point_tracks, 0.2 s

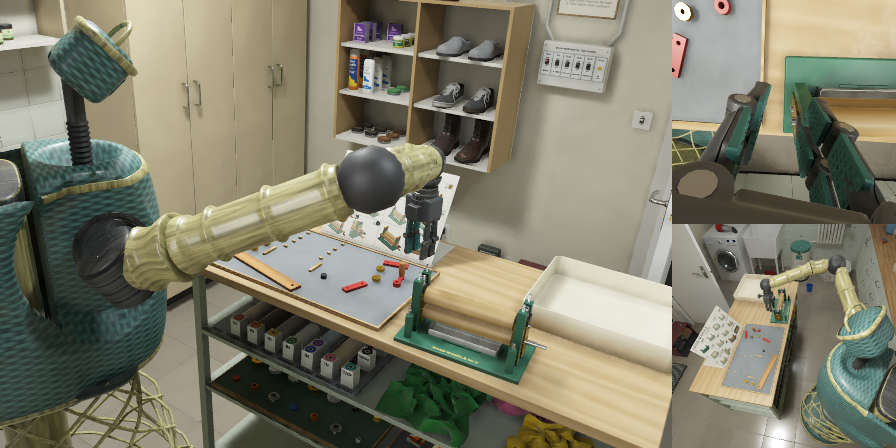R 216 61 1574, -3 91 40, 70 31 -64, 36. Base. Camera 908, 4 -91 -41
0: (422.8, 203.7, 1.526)
1: (410.3, 243.3, 1.592)
2: (427.5, 250.5, 1.556)
base: (0.000, 0.000, 0.000)

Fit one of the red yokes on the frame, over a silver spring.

0: (405.8, 206.6, 1.562)
1: (394.2, 244.8, 1.630)
2: (410.1, 252.4, 1.592)
